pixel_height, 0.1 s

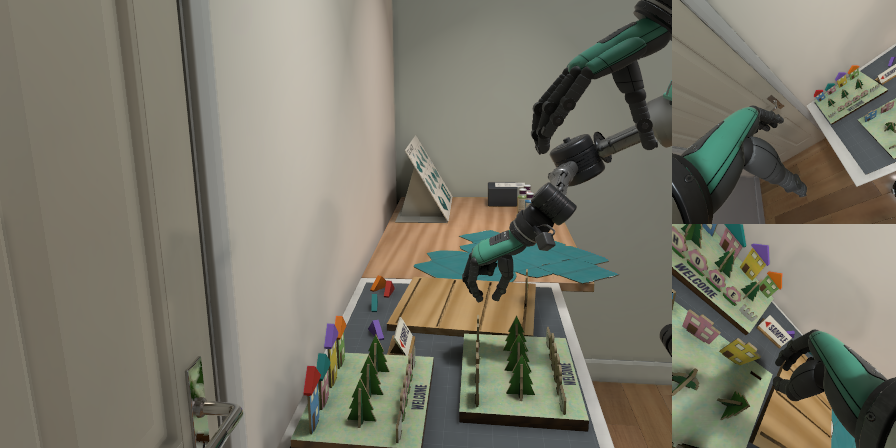R 278 478 1240, -1 98 21, -98 -5 20, 16, tips 15 31 124, 24 62 125, 7 62 125, -10 40 66, -21 39 59. L 296 115 778, 0 100 0, 98 0 -19, 96, tips 15 12 123, 21 -106 124, 4 -106 125, -13 -107 122, -28 -104 102. Base. Camera 621, -1 25 97, 100 4 0

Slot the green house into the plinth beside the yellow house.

R496283147496502499499t500500500i500500500m500500500r500500499l501500499 L594139506500500500500 B500500500
